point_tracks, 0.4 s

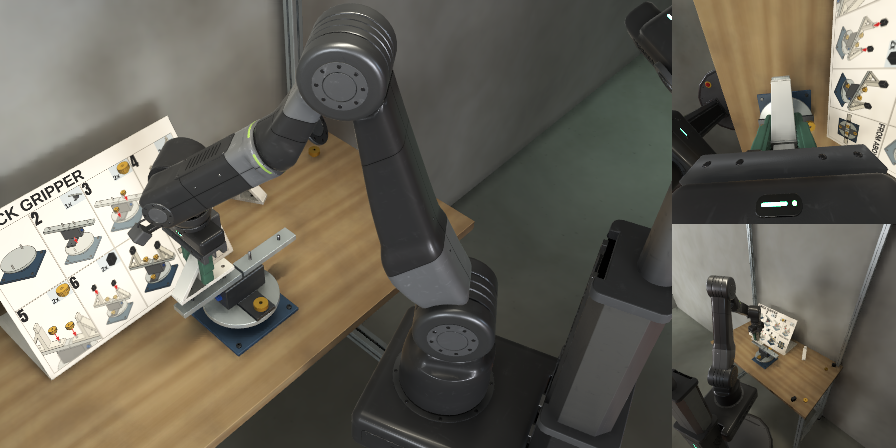R -228 77 1269, -1 70 71, -71 -50 49, 28. Base. Camera 1131, 0 -70 -71
0: (189.6, 218.5, 1.184)
1: (208.0, 276.8, 1.257)
2: (190.1, 261.7, 1.281)
base: (0.000, 0.000, 0.000)

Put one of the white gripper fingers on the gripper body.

0: (190.7, 226.6, 1.196)
1: (203.7, 279.6, 1.276)
2: (196.1, 273.2, 1.286)
